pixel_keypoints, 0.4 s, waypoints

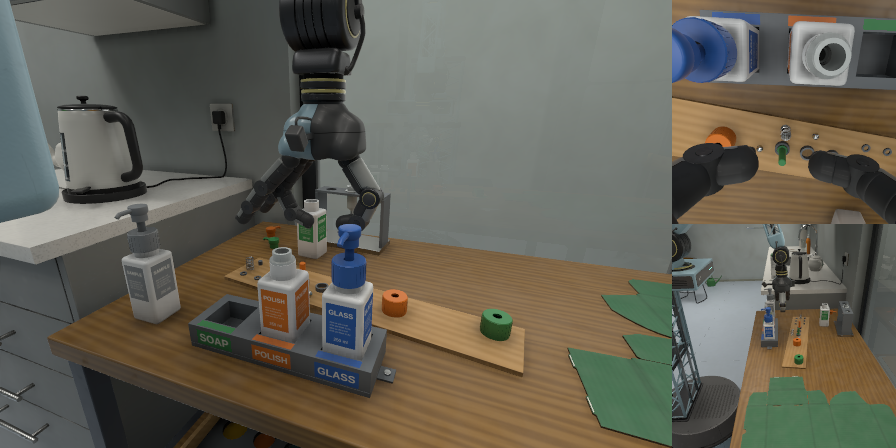R -17 4 502, 0 94 33, -93 -12 34, 36, tips 0 -31 158, 30 123 158, 0 28 160, -30 124 157. Base. Camera 339, 0 -95 -32

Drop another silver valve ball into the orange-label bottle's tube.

R515426615525540582504523630t500500500i500501499m500500500r500500500 B500500500
